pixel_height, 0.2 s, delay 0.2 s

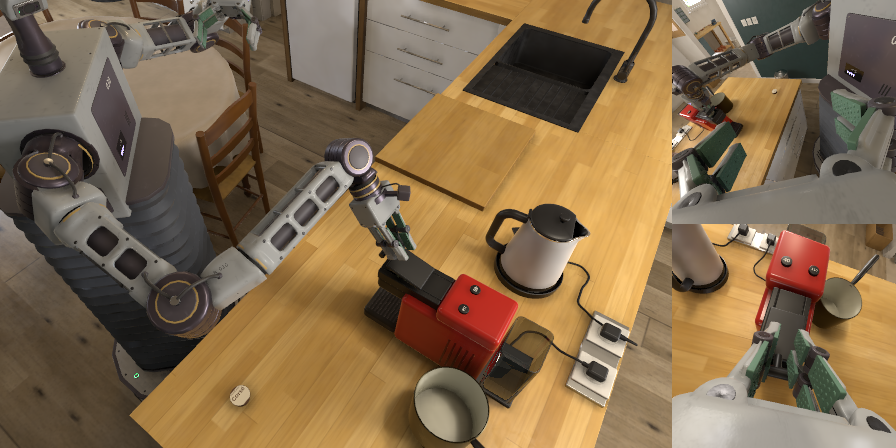R 134 761 563, 48 81 -34, -59 1 -81, 21. L -261 529 985, -9 53 -85, -99 1 11, 112. Camera 1041, 0 77 64, 100 0 0

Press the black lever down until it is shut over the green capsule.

R395251260501500501500 L224043511500500500500
